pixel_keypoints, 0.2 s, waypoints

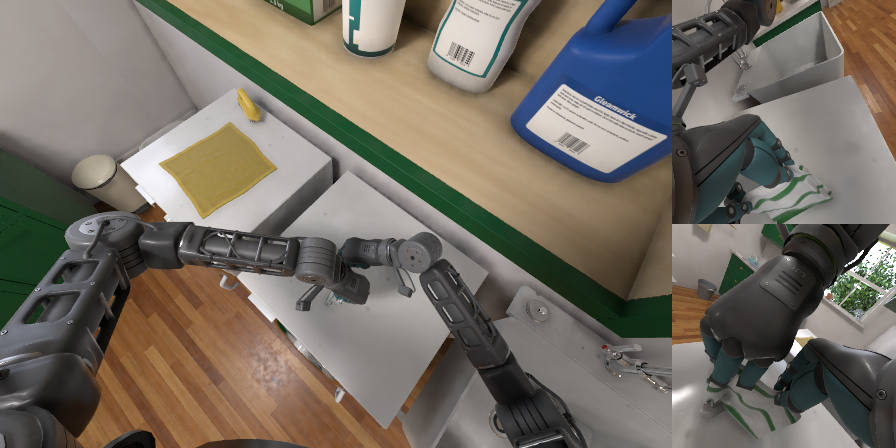R 35 107 702, -19 35 92, -95 -32 -8, 0, tips 15 38 125, 22 51 126, 4 51 125, -13 47 121. L 23 185 664, -18 35 92, -95 -31 -7, 0, tips 14 -38 125, 22 -52 126, 5 -50 125, -13 -47 122. Base. Head 14 66. Camera 819, 0 -41 -91

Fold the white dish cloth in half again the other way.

R557565566536575553530570548t502520492i498489495m500495497r500501501 L556618567528618549534621554t503479492i498513494m500505498r500500500 B500500500
